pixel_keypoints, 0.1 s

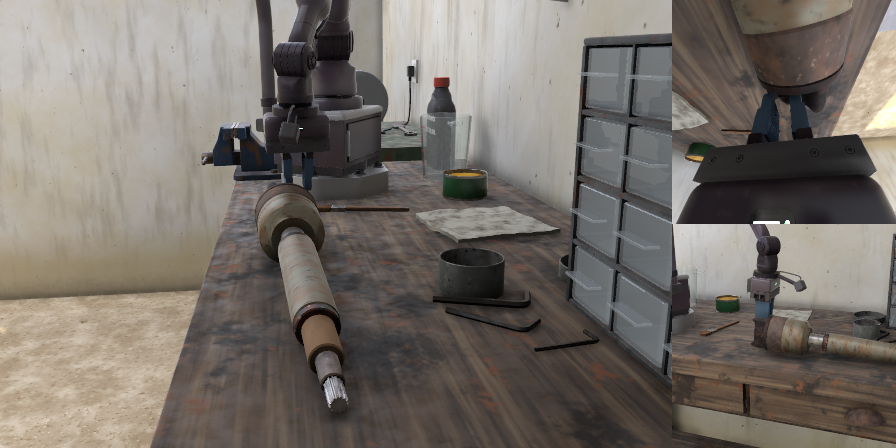R -59 -67 1023, 1 94 33, -99 6 -14, 17. Camera 1169, -2 -97 -25

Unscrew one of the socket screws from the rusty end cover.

R475322505468437501456435502
